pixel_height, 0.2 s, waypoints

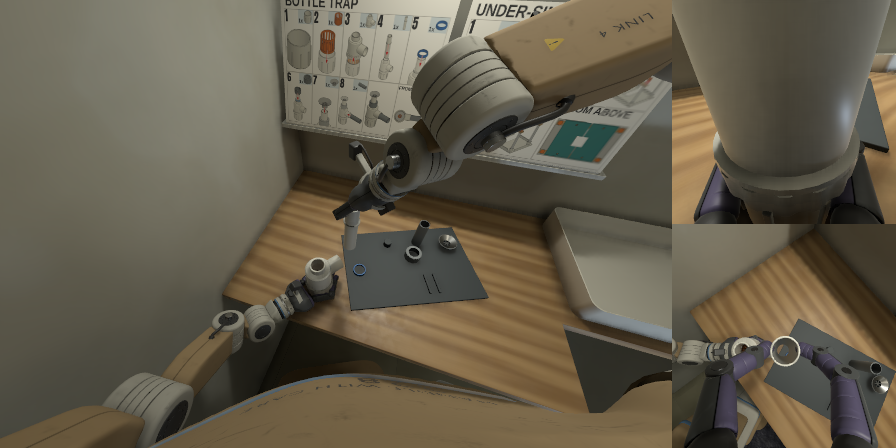R 36 353 329, -27 86 44, 85 -1 53, 24, tips 0 -20 145, 0 21 146. L -9 612 307, 79 7 60, 60 0 -80, 1, tips 0 14 140, 0 -4 140. Base. Camera 638, 0 77 63, 100 0 0

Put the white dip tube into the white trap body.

R331211311500485500486t500525488i500462480 L332273026500500500499t500481490i500515494 B500500500
